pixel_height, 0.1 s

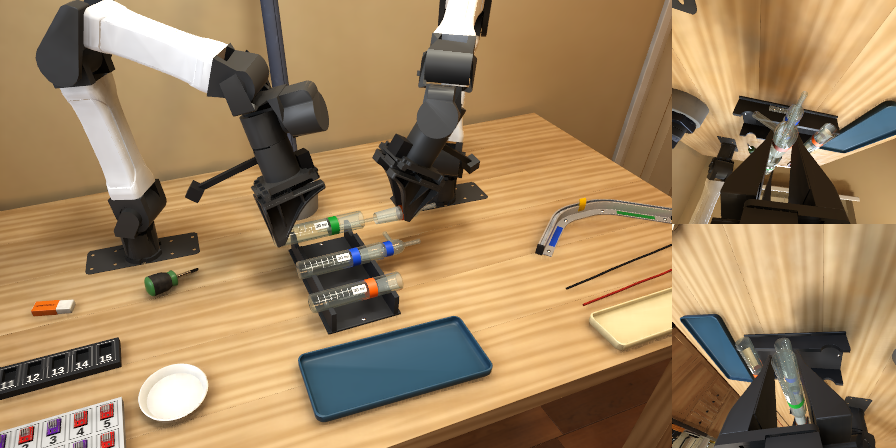R -99 510 668, 30 94 -16, -34 26 91, 30. L 115 515 742, -48 86 -19, 37 0 -93, 25. Camera 617, -1 59 81, 100 1 0

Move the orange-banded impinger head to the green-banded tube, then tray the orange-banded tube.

R276235107500500500490 L400211103500500500490
